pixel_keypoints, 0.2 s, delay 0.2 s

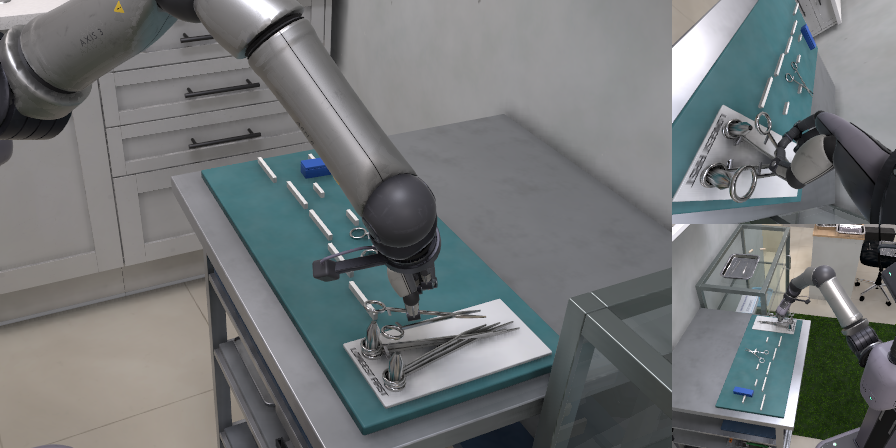R 90 102 912, 21 89 42, 7 -44 90, 0, tips 14 32 90, 16 44 92, 6 38 53, -9 36 47. Base. Camera 664, 3 -83 -55

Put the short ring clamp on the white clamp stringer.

R548528490576654509575637508t503515490i503485489m500500500r500500500 B500500500
